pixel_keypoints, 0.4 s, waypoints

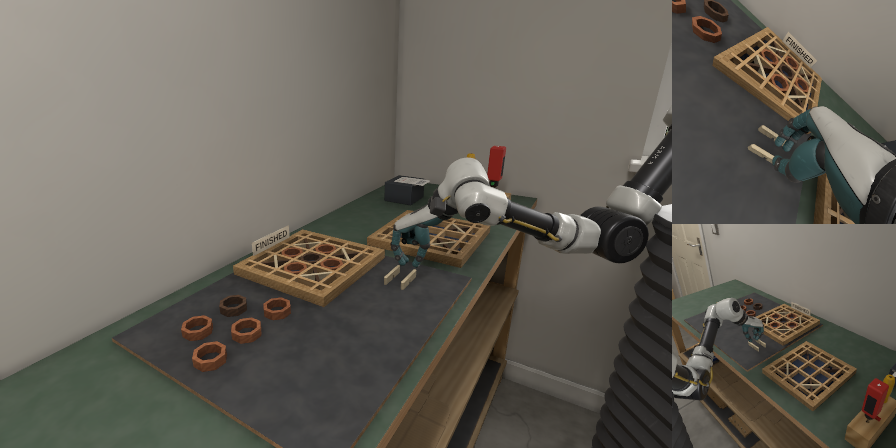R 166 82 889, 2 93 37, -83 -19 53, 13, tips 15 33 124, 23 61 125, 6 61 125, -10 40 66, -21 39 59. Base. Camera 469, -2 -93 -36

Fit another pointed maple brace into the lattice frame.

R575478499578555501567551497t500500501i500500500m499500500r500500500l500500500 B498501500
